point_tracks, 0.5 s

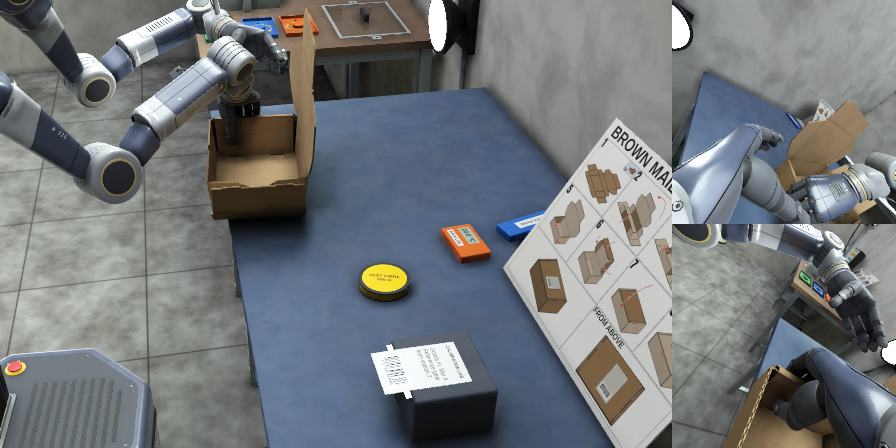R -209 -176 1670, -1 85 53, -5 -53 84, 15, tips 15 32 123, 21 62 125, 4 64 125, -13 65 121, -27 71 109. L -173 -341 1714, 7 71 -70, -100 4 -7, 96, tips 15 12 123, 21 -105 124, 4 -107 125, -12 -107 122, -28 -103 103. Base. Camera 1638, 0 -83 -55
0: (228.7, 81.0, 1.606)
1: (231.9, 140.3, 1.655)
2: (232.9, 132.6, 1.685)
3: (0.015, 0.032, 0.123)
4: (0.021, 0.062, 0.125)
5: (0.004, 0.064, 0.125)
6: (-0.013, 0.065, 0.121)
7: (-0.027, 0.071, 0.109)
10: (252.0, 28.0, 1.798)
11: (224.2, 60.1, 1.710)
12: (280.0, 58.9, 1.718)
13: (0.015, 0.012, 0.123)
14: (0.021, -0.105, 0.124)
15: (0.004, -0.107, 0.125)
16: (-0.012, -0.107, 0.122)
17: (-0.028, -0.103, 0.103)
base: (0.000, 0.000, 0.000)

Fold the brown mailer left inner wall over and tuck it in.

0: (229.2, 78.4, 1.617)
1: (232.3, 137.3, 1.664)
2: (232.8, 133.7, 1.682)
3: (0.017, 0.054, 0.116)
4: (0.020, 0.046, 0.119)
5: (0.004, 0.057, 0.122)
6: (-0.013, 0.063, 0.120)
10: (252.2, 28.1, 1.798)
11: (224.3, 60.2, 1.711)
12: (280.2, 58.9, 1.718)
15: (0.004, -0.106, 0.125)
16: (-0.013, -0.107, 0.121)
17: (-0.028, -0.105, 0.101)
